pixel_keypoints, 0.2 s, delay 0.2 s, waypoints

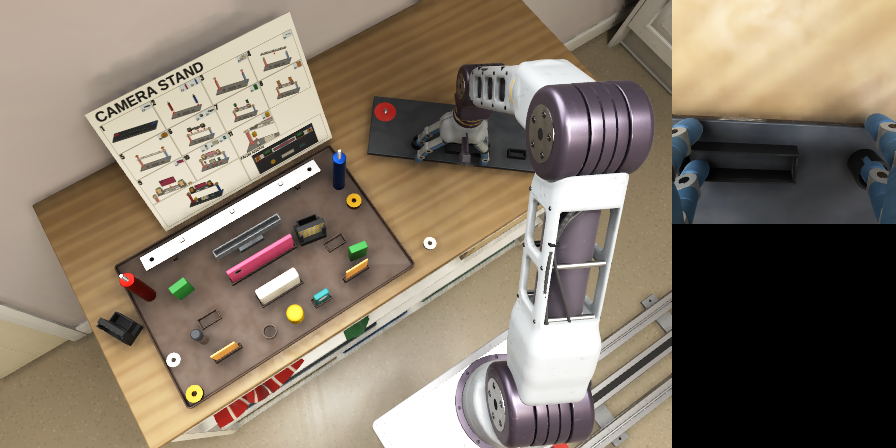R 254 -160 1196, -2 34 94, -100 -4 0, 125, tips 18 -71 147, 18 71 147, -18 69 148, -18 -72 147. Camera 1097, 0 -34 -94

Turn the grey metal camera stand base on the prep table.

R635357497649380506595416489t500499500i500500500m500503499r500494498
